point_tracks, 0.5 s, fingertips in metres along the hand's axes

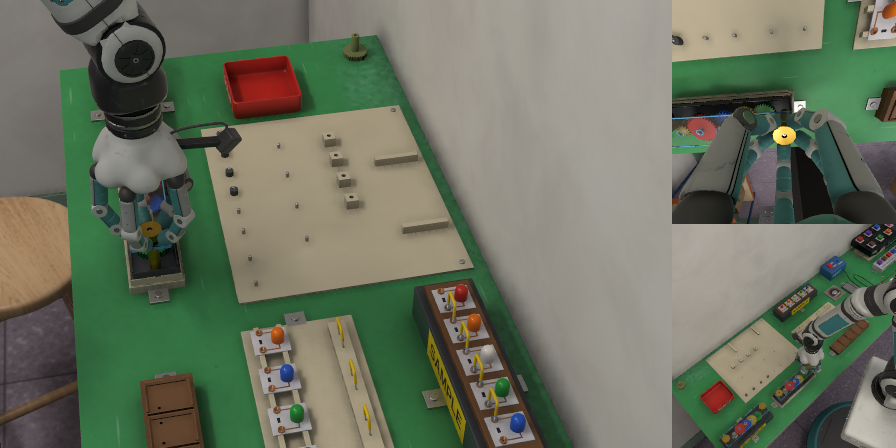R -215 6 1236, -1 75 66, -72 46 -53, 23, tips 0 -19 146, 19 -7 146, 12 16 146, -11 15 146, -18 -6 146. Base. Camera 904, 1 -75 -66
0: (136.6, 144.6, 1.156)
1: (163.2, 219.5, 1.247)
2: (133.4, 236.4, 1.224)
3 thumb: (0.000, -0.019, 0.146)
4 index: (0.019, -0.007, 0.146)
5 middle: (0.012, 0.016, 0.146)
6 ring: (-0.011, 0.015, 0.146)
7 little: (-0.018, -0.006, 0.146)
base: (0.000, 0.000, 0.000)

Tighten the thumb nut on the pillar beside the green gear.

0: (137.1, 144.6, 1.156)
1: (160.3, 215.9, 1.251)
2: (137.1, 240.5, 1.219)
3 thumb: (0.000, -0.022, 0.146)
4 index: (0.022, -0.007, 0.146)
5 middle: (0.014, 0.018, 0.147)
6 ring: (-0.013, 0.018, 0.147)
7 little: (-0.021, -0.007, 0.146)
